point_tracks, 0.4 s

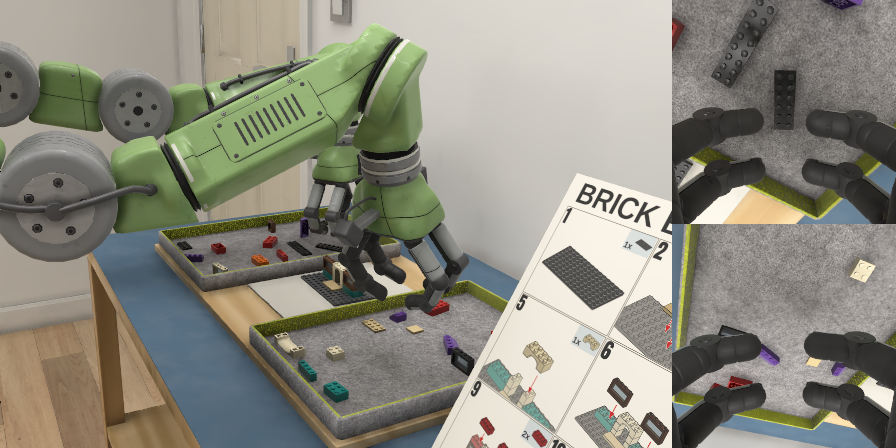R 77 79 815, 14 87 48, -79 -20 58, 24, tips 18 -20 130, 18 20 130, -18 20 131, -18 -20 131. L 6 16 1193, -1 95 30, 49 -26 83, 24, tips 19 20 130, 18 -20 131, -18 -20 131, -18 20 131. Base. Camera 425, 1 -95 -31
0: (394.0, 198.5, 0.758)
1: (422.4, 300.3, 0.802)
2: (388.2, 290.0, 0.828)
3: (0.018, -0.020, 0.130)
4: (0.018, 0.020, 0.130)
5: (-0.018, 0.020, 0.131)
6: (-0.018, -0.020, 0.131)
10: (339.6, 159.6, 1.157)
11: (345.2, 229.1, 1.212)
12: (331.9, 236.5, 1.175)
13: (0.019, 0.020, 0.130)
14: (0.018, -0.020, 0.131)
15: (-0.018, -0.020, 0.131)
16: (-0.018, 0.020, 0.131)
base: (0.000, 0.000, 0.000)

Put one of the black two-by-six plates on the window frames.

0: (394.1, 198.6, 0.758)
1: (422.5, 300.3, 0.802)
2: (388.4, 290.0, 0.828)
5: (-0.018, 0.019, 0.130)
6: (-0.018, -0.020, 0.130)
10: (340.1, 170.7, 1.163)
11: (345.7, 239.4, 1.217)
12: (332.5, 247.1, 1.181)
14: (0.018, -0.020, 0.130)
15: (-0.018, -0.019, 0.131)
